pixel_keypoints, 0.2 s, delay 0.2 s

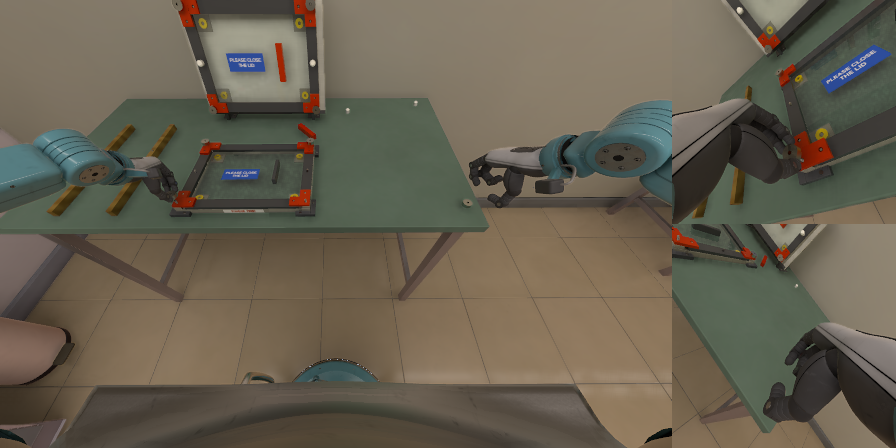R 317 -66 486, 0 58 82, -31 -78 55, 19, tips 17 24 106, 17 71 108, 6 44 74. L -432 -80 581, -1 57 82, 26 79 -55, 17, tips 15 -30 124, 24 -64 125, 6 -61 125. Base. Head 0 55. Camera 500, 0 -57 -82

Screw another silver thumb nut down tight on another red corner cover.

R680382499651464495637443503t500500500i500501500m500500500 L301396502334457509335448495t501488497i499506498m500507497 E501500
